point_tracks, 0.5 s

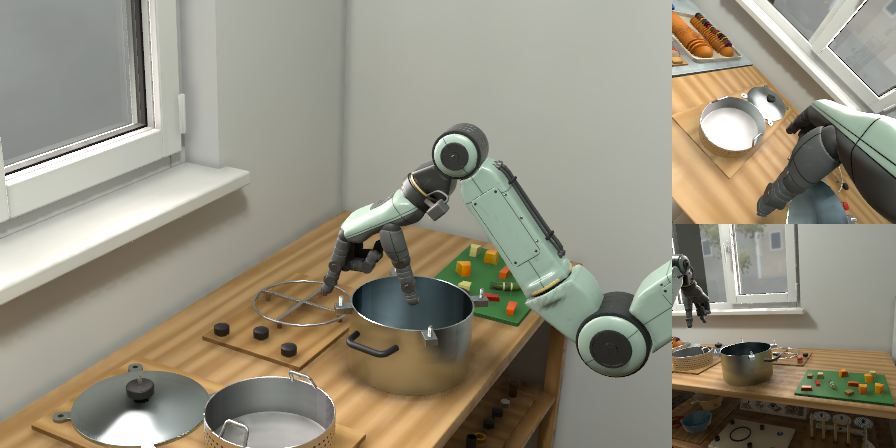R 49 100 1452, -2 93 37, -96 -12 24, 81, tips 20 -13 147, 20 121 150, 8 53 90, -13 48 80. Base. Camera 1662, 2 -93 -37
0: (369.9, 215.4, 1.407)
1: (399.0, 292.7, 1.439)
2: (335.4, 283.5, 1.464)
3: (0.020, -0.013, 0.147)
4: (0.020, 0.121, 0.150)
5: (0.008, 0.053, 0.090)
6: (-0.013, 0.048, 0.080)
base: (0.000, 0.000, 0.000)

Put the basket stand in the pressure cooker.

0: (369.2, 215.5, 1.410)
1: (398.4, 292.7, 1.442)
2: (335.0, 283.7, 1.467)
3: (0.019, -0.013, 0.148)
4: (0.020, 0.125, 0.148)
5: (0.008, 0.053, 0.089)
base: (0.053, -0.004, -0.163)
